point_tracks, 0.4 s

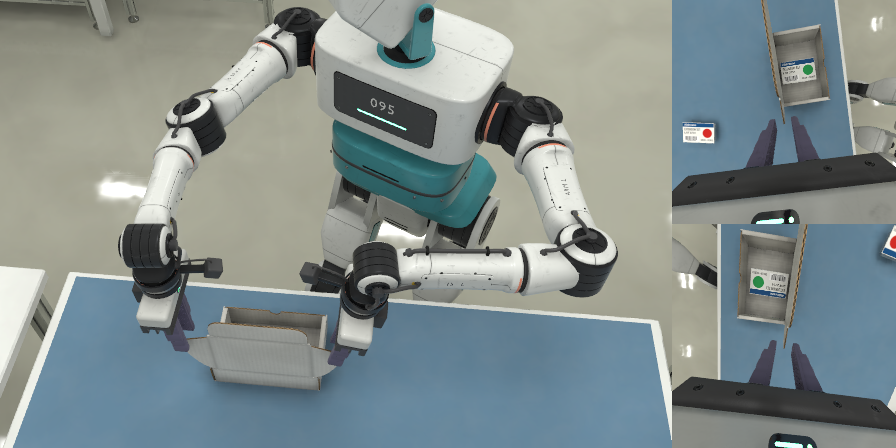R -257 187 1235, 4 61 79, -11 79 -60, 29. L 2 208 1218, -20 57 80, 11 -80 59, 28. Base. Camera 1270, -1 -60 -80
0: (167.0, 296.4, 1.140)
1: (185.9, 321.4, 1.250)
2: (179.2, 346.8, 1.221)
10: (352.5, 314.3, 1.123)
11: (338.0, 335.2, 1.233)
12: (334.9, 361.1, 1.204)
base: (0.000, 0.000, 0.000)

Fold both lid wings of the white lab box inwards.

0: (169.8, 304.5, 1.160)
1: (188.2, 328.4, 1.270)
2: (181.6, 353.5, 1.240)
10: (352.2, 322.0, 1.142)
11: (337.9, 342.0, 1.252)
12: (334.9, 367.6, 1.223)
